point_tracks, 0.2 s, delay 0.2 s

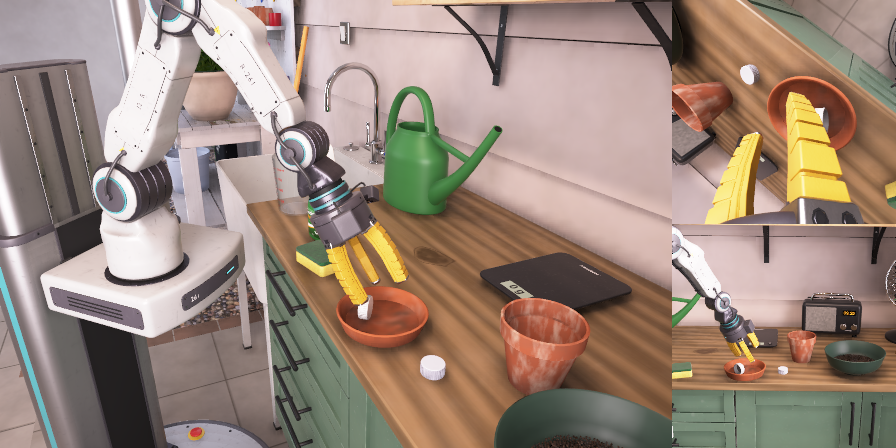R 67 96 768, 48 86 17, -80 35 49, 57. Camera 478, -1 -92 -40
0: (341.6, 218.3, 0.747)
1: (399.8, 277.8, 0.749)
2: (357.7, 291.9, 0.787)

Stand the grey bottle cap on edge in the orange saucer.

0: (355.3, 249.4, 0.697)
1: (425.8, 307.5, 0.675)
2: (388.3, 326.9, 0.717)
